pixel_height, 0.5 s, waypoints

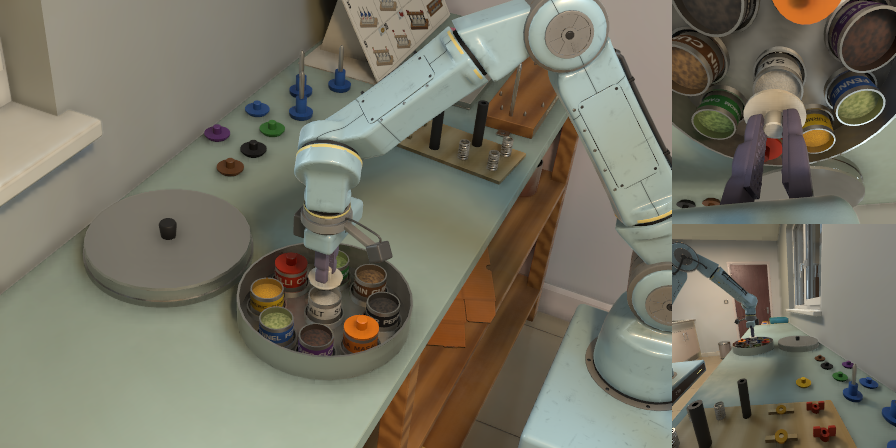R 25 829 1010, 0 100 0, -45 1 -90, 14. Camera 920, 3 59 80, 100 -5 0

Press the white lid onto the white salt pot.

R323279077500500500486
